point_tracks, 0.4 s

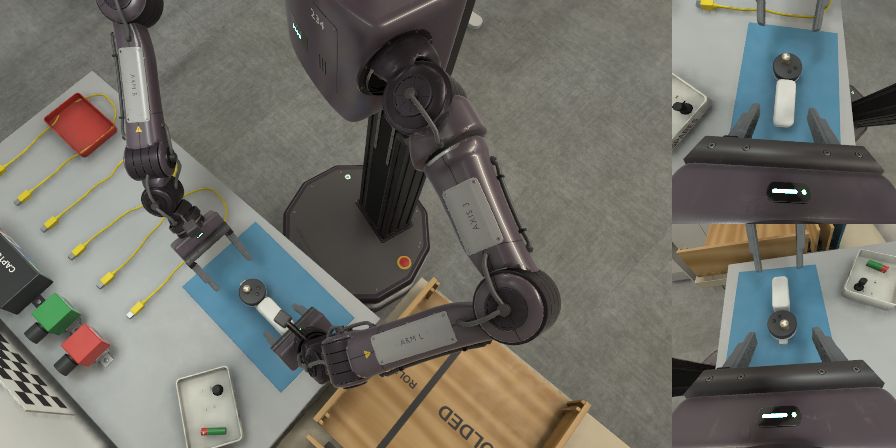R -221 97 1144, 55 73 41, -70 67 -26, 80. L -106 201 1109, -46 -15 87, 70 -67 26, 69. Base. Camera 2033, 1 -36 -93
0: (191.8, 227.5, 1.096)
1: (247.1, 252.8, 1.158)
2: (211.2, 286.0, 1.131)
10: (307.3, 341.7, 1.004)
11: (298.2, 306.3, 1.120)
12: (266.6, 337.7, 1.098)
base: (0.000, 0.000, 0.000)

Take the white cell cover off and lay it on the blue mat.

0: (200.2, 236.4, 1.121)
1: (253.6, 261.0, 1.183)
2: (218.8, 293.3, 1.156)
10: (306.7, 341.1, 1.011)
11: (295.6, 308.6, 1.126)
12: (268.6, 335.2, 1.106)
